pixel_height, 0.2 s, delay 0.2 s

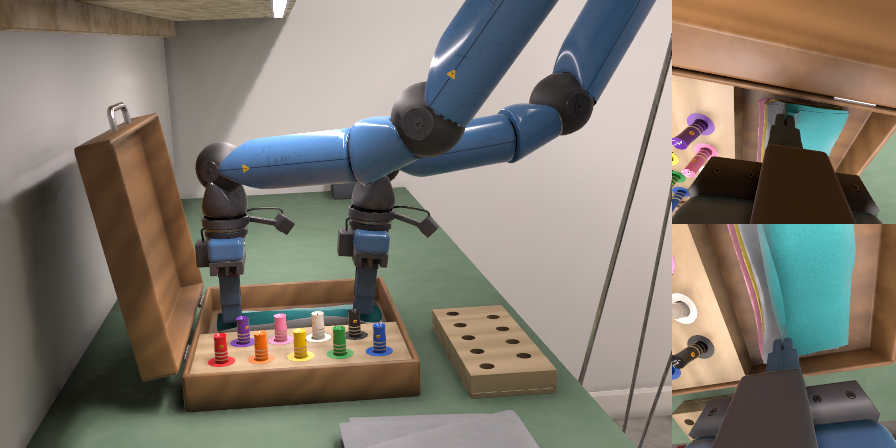R 25 398 1194, -12 99 0, -7 -1 100, 3. L -175 398 1180, 0 100 0, -7 0 100, 2. Base. Camera 449, -1 22 98, 100 4 0

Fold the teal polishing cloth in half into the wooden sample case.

R362305049500500500502 L231314049500500500499 B500500500
